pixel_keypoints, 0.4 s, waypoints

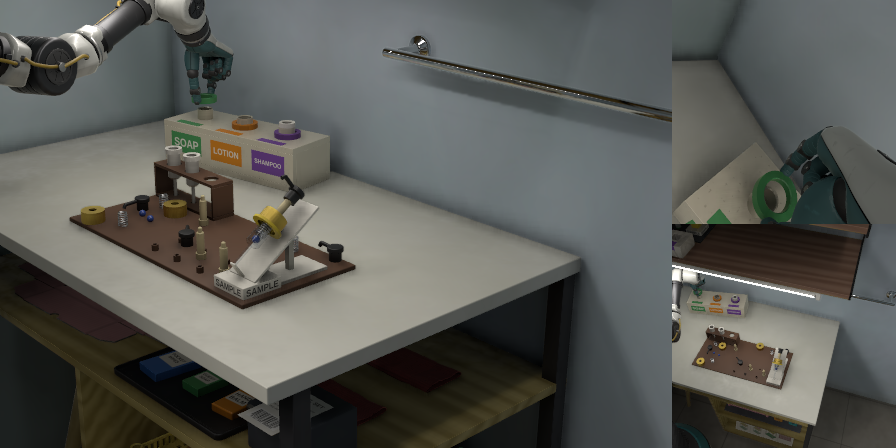R -258 -255 2196, 0 93 36, 35 -34 88, 28, tips 15 17 124, 15 76 125, 7 45 63, -10 43 56, -22 42 51. Base. Camera 1469, 0 -94 -35

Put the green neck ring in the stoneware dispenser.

R366218501365311504372306498t501512498i501488498m500500500r500499501l501500501 B500500500
